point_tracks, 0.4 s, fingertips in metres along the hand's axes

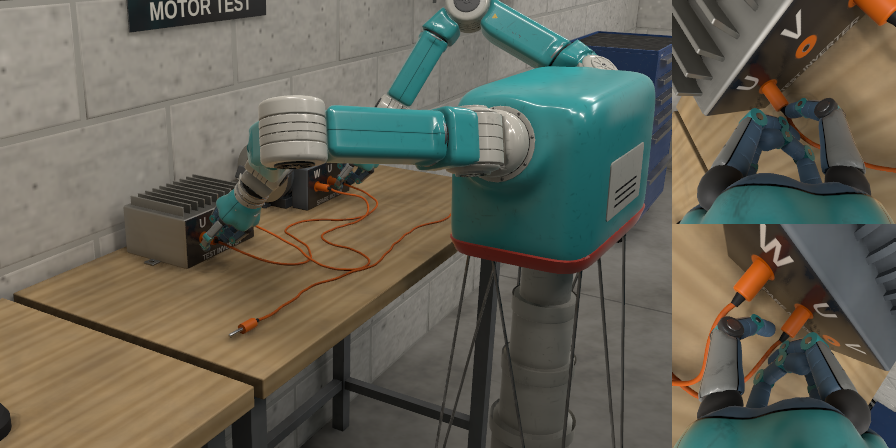R 20 -94 1906, -46 70 55, 52 -28 81, 31, tips 0 -21 117, -12 0 96, 0 23 123, 17 0 76. L -223 32 1531, -51 63 58, 54 -29 79, 27, tips 0 11 118, -12 0 96, 0 -30 123, 17 0 76. Base. Camera 600, 1 -94 -34
0: (368.3, 144.9, 1.840)
1: (337.8, 185.8, 1.885)
2: (349.0, 180.5, 1.926)
3 thumb: (0.000, -0.021, 0.117)
4 index: (-0.012, 0.000, 0.096)
5 middle: (0.000, 0.023, 0.123)
6 ring: (0.017, 0.000, 0.076)
10: (245.5, 198.5, 1.461)
11: (225.1, 236.0, 1.550)
12: (208.8, 243.7, 1.512)
13 thumb: (0.000, 0.011, 0.118)
14 index: (-0.012, 0.000, 0.096)
15 middle: (0.000, -0.030, 0.123)
16 ring: (0.017, 0.000, 0.076)
base: (0.000, 0.000, 0.000)

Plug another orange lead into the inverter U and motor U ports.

0: (368.5, 142.1, 1.837)
1: (337.8, 183.2, 1.882)
2: (349.2, 177.8, 1.924)
3 thumb: (0.000, -0.023, 0.119)
4 index: (-0.019, 0.000, 0.084)
6 ring: (0.017, 0.000, 0.079)
10: (245.0, 199.1, 1.461)
11: (223.5, 237.0, 1.547)
12: (209.1, 243.8, 1.514)
13 thumb: (0.000, 0.006, 0.114)
14 index: (-0.018, 0.000, 0.084)
15 middle: (0.000, -0.029, 0.123)
16 ring: (0.017, 0.000, 0.080)
